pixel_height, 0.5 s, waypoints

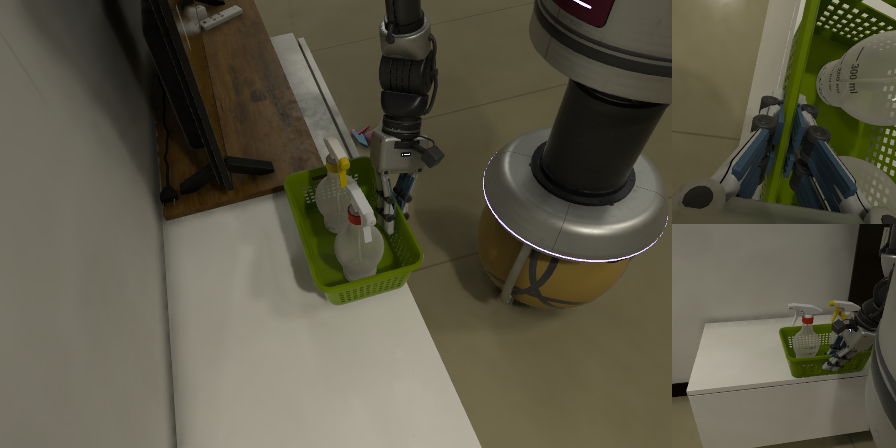R 53 661 545, -11 90 -42, -93 -24 -27, 6. Camera 715, -5 77 63, 100 7 0

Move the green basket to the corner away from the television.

R390215061500500500494
